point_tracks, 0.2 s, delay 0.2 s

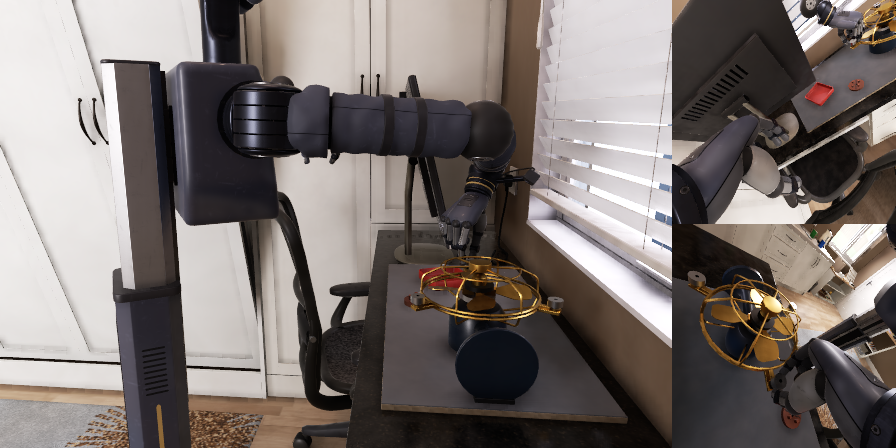R 277 71 1001, 1 97 23, -72 17 -68, 11, tips 15 29 124, 15 64 125, 7 44 66, -10 42 59, -21 41 53. L -46 -185 1353, 2 97 23, -100 0 8, 56, tips 15 -11 125, 24 -82 125, 6 -82 125, -10 -40 66, -22 -39 59. Base. Camera 454, -2 -97 -23
0: (469.3, 200.6, 0.974)
1: (470.2, 255.1, 1.012)
2: (462.5, 258.2, 0.991)
3: (0.015, 0.029, 0.124)
4: (0.015, 0.064, 0.125)
5: (0.007, 0.044, 0.066)
6: (-0.010, 0.042, 0.059)
7: (-0.021, 0.041, 0.053)
10: (317.7, 115.0, 1.326)
11: (305.5, 158.2, 1.356)
12: (332.1, 158.0, 1.350)
13: (0.015, -0.011, 0.125)
14: (0.024, -0.082, 0.125)
15: (0.006, -0.082, 0.125)
16: (-0.010, -0.040, 0.066)
17: (-0.022, -0.039, 0.059)
base: (0.000, 0.000, 0.000)

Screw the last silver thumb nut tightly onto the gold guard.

0: (470.3, 201.4, 0.974)
1: (469.9, 256.4, 1.008)
2: (464.9, 258.4, 0.994)
3: (0.016, 0.034, 0.123)
4: (0.016, 0.061, 0.124)
5: (0.007, 0.044, 0.065)
10: (317.7, 114.9, 1.325)
11: (305.4, 158.2, 1.356)
12: (332.1, 158.0, 1.349)
13: (0.015, -0.010, 0.125)
14: (0.024, -0.082, 0.126)
17: (-0.021, -0.039, 0.059)
